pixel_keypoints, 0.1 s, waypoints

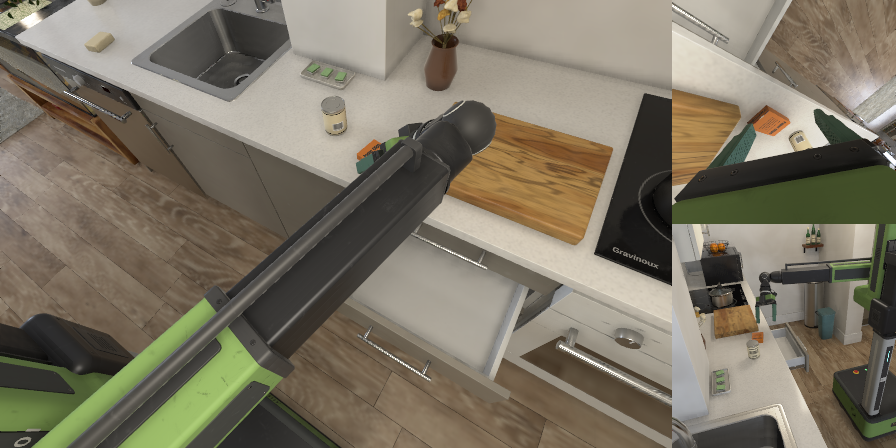R 104 -128 709, -31 2 95, -93 20 -31, 100. Camera 1544, -11 -51 -85

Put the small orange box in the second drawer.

R572360550565371540522402542
